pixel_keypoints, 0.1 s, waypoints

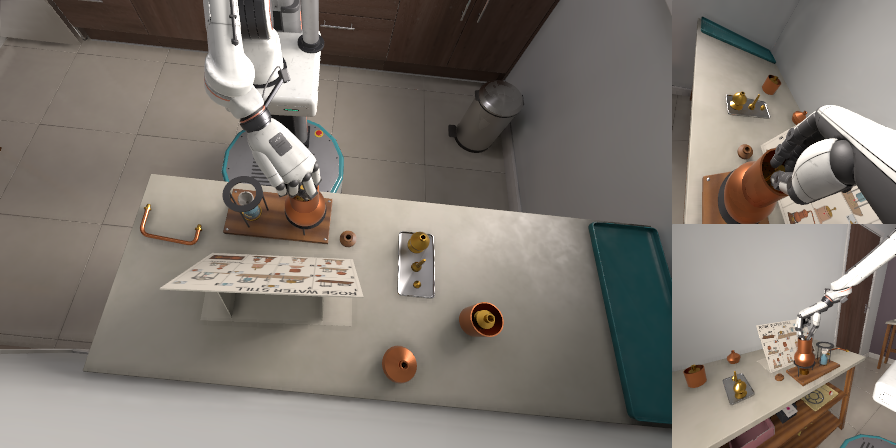R -86 -96 799, 3 42 91, 71 64 -31, 2, tips 21 55 176, 34 79 177, 9 77 177, -14 61 79, -31 60 72. Base. Camera 940, 5 -36 -93

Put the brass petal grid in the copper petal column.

R459398503463440501467445504t501512496i498493497m500495498r500500500l501500500 B500499500
